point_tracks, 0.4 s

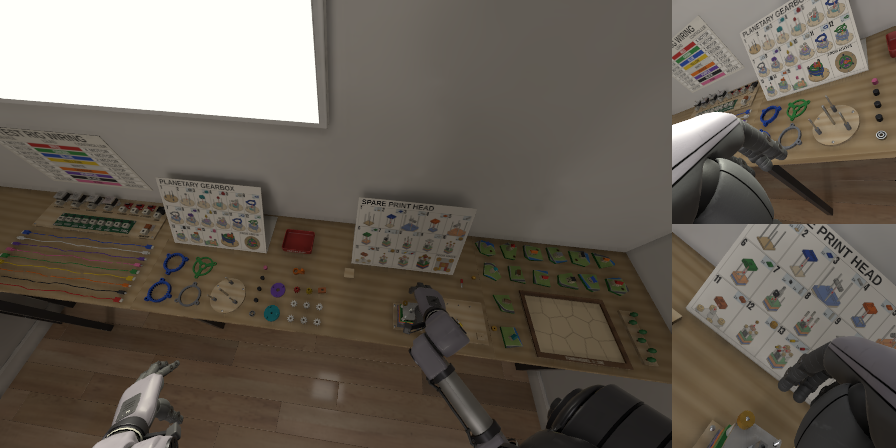R 255 267 779, 1 53 85, 10 -85 52, 84, tips 15 -3 124, 25 96 126, 5 96 125, -15 96 122, -38 95 107. L -380 394 567, 0 53 85, 47 75 -47, 96, tips 15 12 123, 26 -105 124, 5 -106 125, -16 -106 122, -40 -102 103. Base. Head -28 58. Camera 961, 0 -53 -85
0: (425.5, 295.6, 0.677)
1: (415.2, 322.7, 0.752)
2: (413.0, 289.8, 0.806)
3: (0.015, -0.003, 0.124)
4: (0.025, 0.096, 0.126)
5: (0.005, 0.096, 0.125)
6: (-0.015, 0.096, 0.122)
7: (-0.038, 0.095, 0.107)
10: (137.9, 394.3, 0.465)
11: (177.3, 418.4, 0.540)
12: (169.6, 365.3, 0.594)
13: (0.015, 0.012, 0.123)
14: (0.026, -0.105, 0.124)
15: (0.005, -0.106, 0.125)
16: (-0.016, -0.106, 0.122)
17: (-0.040, -0.102, 0.103)
base: (0.000, 0.000, 0.000)
head: (-0.488, 1.013)

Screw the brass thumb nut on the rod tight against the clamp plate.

0: (423.0, 297.8, 0.696)
1: (413.2, 323.9, 0.771)
2: (411.2, 291.7, 0.825)
4: (0.025, 0.097, 0.126)
10: (137.9, 394.3, 0.466)
11: (177.3, 418.4, 0.540)
12: (169.6, 365.3, 0.594)
